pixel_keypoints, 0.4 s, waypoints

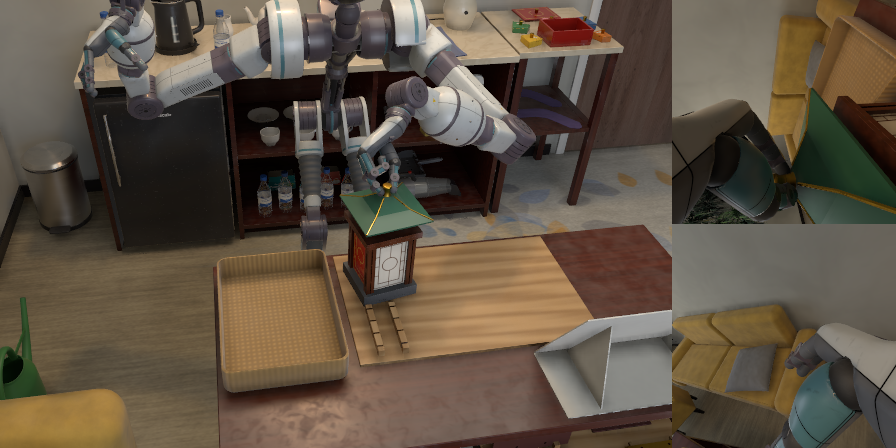R -567 -381 1735, 44 88 -19, -90 43 -10, 119, tips 21 -14 152, 30 130 154, 6 130 155. L 122 -90 1632, 26 94 -23, 94 -18 30, 2, tips 22 -43 153, 24 -75 154, 9 -56 79. Base. Camera 2015, 1 -79 -61

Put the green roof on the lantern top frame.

R264221500306263500256295500t500500500 L535384506550449505545451506t502481493i503518494m500501501 B500500500
